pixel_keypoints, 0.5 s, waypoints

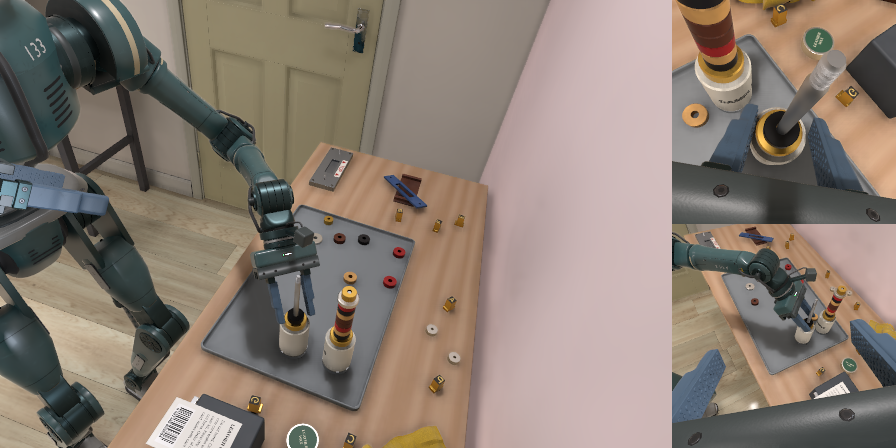R -297 -36 495, 59 12 80, 76 26 -60, 110. L -73 158 789, 19 98 2, -91 19 -36, 45. Base. Camera 758, 10 -75 -66

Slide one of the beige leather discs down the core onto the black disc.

R117414500 L450486561448585560482570565 B500500500
